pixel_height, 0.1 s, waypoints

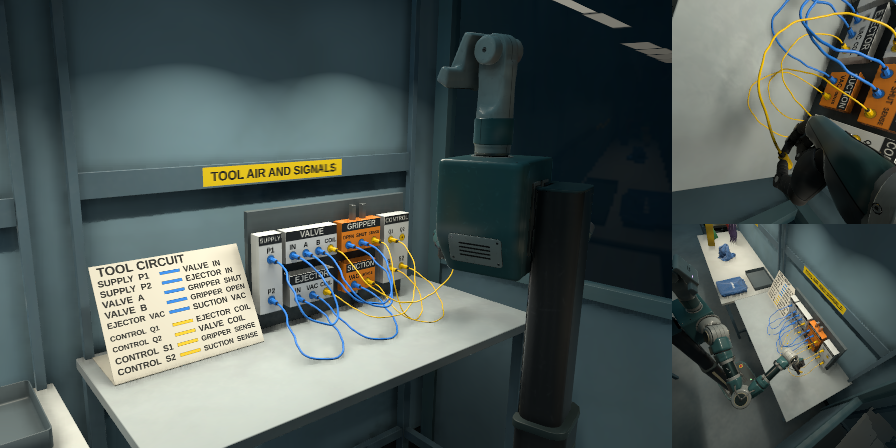R 387 456 1697, 44 72 53, -84 54 -2, 3, tips 17 34 107, 19 58 109, 7 45 62, -11 43 55, -22 42 51. Base. Camera 661, 0 21 98, 100 -1 0

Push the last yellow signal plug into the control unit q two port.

R438247210494455529497t502519489i504481486m500500501r501499500l500500500 B500500500
